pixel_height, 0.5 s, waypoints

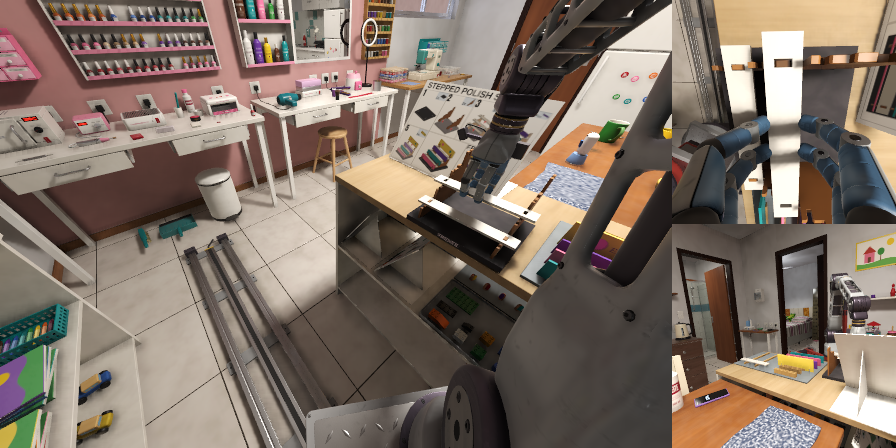R 350 307 477, 1 100 -1, 75 0 66, 29, tips 18 -22 146, 18 23 146, -18 23 146, -18 -22 146. Base. Camera 407, 0 66 75, 100 0 0

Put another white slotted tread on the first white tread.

R474192095500500500485t500532484i500455473m500454472r500546472 B500500500
